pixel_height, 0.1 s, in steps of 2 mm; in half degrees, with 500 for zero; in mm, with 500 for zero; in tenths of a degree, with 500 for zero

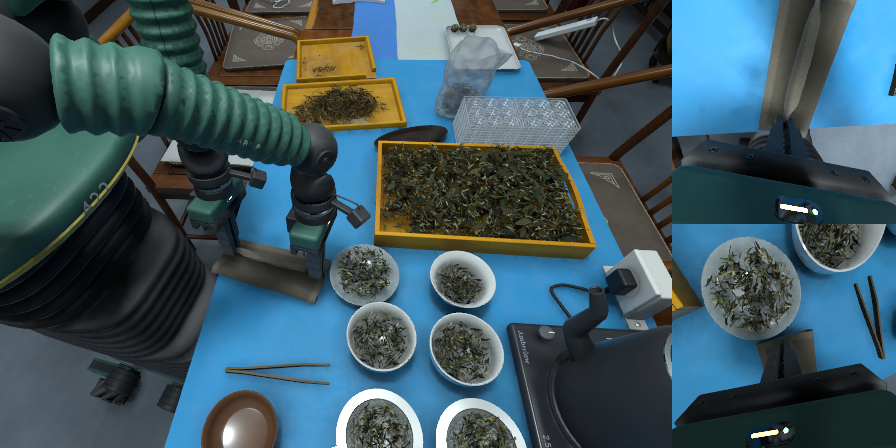R -59 576 321, -5 98 -17, -27 -18 -95, 4. L -232 574 375, -5 98 -17, -27 -18 -95, 6. Base. Camera 1358, -3 80 60, 100 4 0

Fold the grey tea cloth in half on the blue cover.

R316268391500500500496 L231246392500500500501 B500500500
